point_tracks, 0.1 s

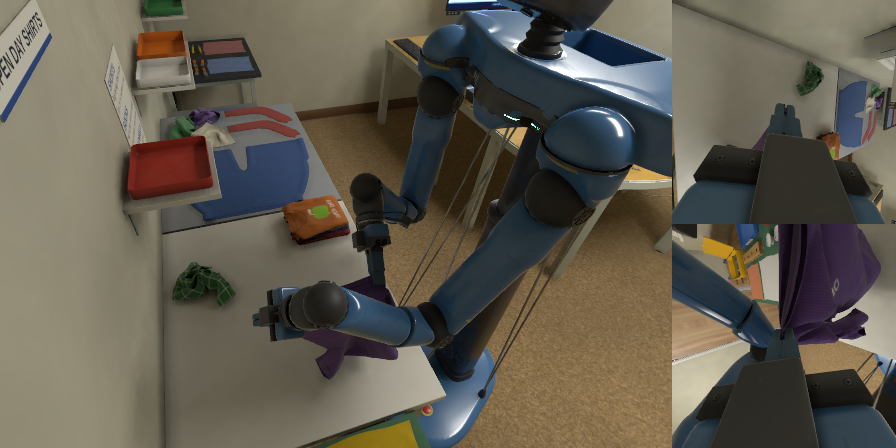R 97 129 909, 11 97 -22, -29 24 93, 4. L -156 199 818, -62 29 73, -13 -95 27, 3. Base. Camera 1023, 3 -73 -68
0: (370.2, 228.2, 0.935)
1: (378.7, 278.1, 0.898)
2: (374.8, 279.2, 0.920)
10: (291.1, 311.2, 0.731)
11: (259.7, 312.9, 0.822)
12: (260.5, 324.0, 0.815)
base: (0.000, 0.000, 0.000)

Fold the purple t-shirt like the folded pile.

0: (366.5, 233.2, 0.969)
1: (375.2, 281.6, 0.935)
2: (371.3, 282.3, 0.959)
10: (290.2, 308.1, 0.773)
11: (261.8, 314.9, 0.863)
12: (262.7, 324.1, 0.856)
